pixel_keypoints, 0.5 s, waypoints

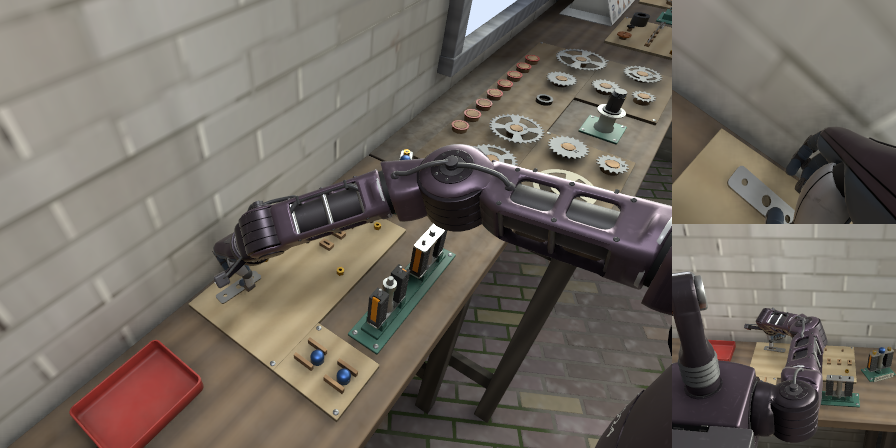R -174 95 812, 0 72 70, -69 -50 52, 21, tips 13 16 91, 14 63 92, 5 36 62, -8 33 55, -18 33 50. Base. Camera 1536, 1 -71 -70

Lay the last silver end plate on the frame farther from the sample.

R394526530410604528397585527t500500500m500500499r500500499l500500500 B500500500
